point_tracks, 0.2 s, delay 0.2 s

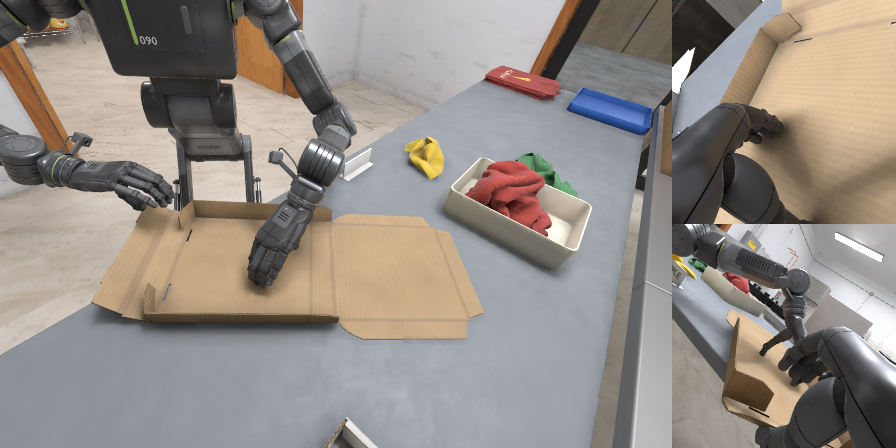R -373 -46 647, 56 62 55, 83 -37 -42, 61, tips 16 7 124, 21 83 125, 4 83 125, -12 84 121, -28 85 109. L -125 74 642, -11 73 67, 62 -48 62, 96, tips 15 9 122, 21 -106 124, 4 -106 125, -13 -107 122, -28 -103 103. Base. Camera 526, 11 -71 -69
0: (100.3, 158.8, 0.580)
1: (145.3, 208.6, 0.664)
2: (168.1, 193.1, 0.630)
3: (0.016, 0.007, 0.124)
4: (0.021, 0.083, 0.125)
5: (0.004, 0.083, 0.125)
6: (-0.012, 0.084, 0.121)
7: (-0.028, 0.085, 0.109)
10: (273.3, 214.9, 0.562)
11: (294.5, 243.9, 0.678)
12: (253.0, 274.8, 0.606)
13: (0.015, 0.009, 0.122)
14: (0.021, -0.106, 0.124)
15: (0.004, -0.106, 0.125)
16: (-0.013, -0.107, 0.122)
17: (-0.028, -0.103, 0.103)
base: (0.000, 0.000, 0.000)

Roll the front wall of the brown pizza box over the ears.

0: (103.3, 154.6, 0.543)
1: (152.7, 206.5, 0.623)
2: (172.4, 193.2, 0.596)
3: (0.014, 0.014, 0.124)
5: (0.004, 0.082, 0.125)
6: (-0.012, 0.083, 0.121)
7: (-0.027, 0.086, 0.109)
10: (273.2, 221.4, 0.576)
11: (294.1, 247.2, 0.694)
12: (253.8, 278.6, 0.624)
13: (0.019, 0.008, 0.123)
15: (0.003, -0.108, 0.126)
16: (-0.013, -0.106, 0.122)
17: (-0.029, -0.105, 0.102)
